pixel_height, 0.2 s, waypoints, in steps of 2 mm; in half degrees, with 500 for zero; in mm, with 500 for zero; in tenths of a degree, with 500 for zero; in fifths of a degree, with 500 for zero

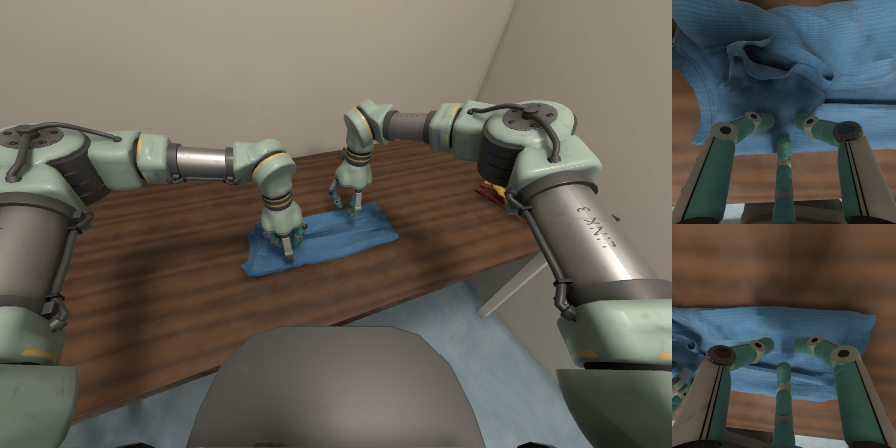R 34 427 496, -11 99 2, 98 11 -19, 28, tips 0 -22 147, 19 11 146, -19 11 146. L -122 455 368, 0 100 0, 71 0 70, 27, tips 0 22 146, 19 -11 147, -18 -11 147. Base. Head 0 45. Camera 1286, 0 71 70, 100 0 0

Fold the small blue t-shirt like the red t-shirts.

R346205429500499500501t500499500i500500500m500500500 L286236415500501500501t500500500i501500499m499499499 B500500500 E500498
